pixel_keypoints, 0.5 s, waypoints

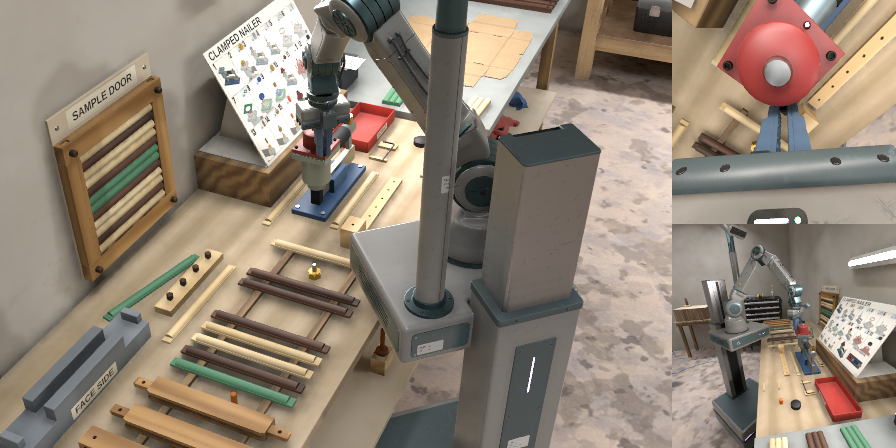R -28 -166 1892, 0 81 59, 94 -21 28, 7. Base. Camera 1179, -1 -81 -59

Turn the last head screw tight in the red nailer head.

R485317500477387504495390497 B500500500
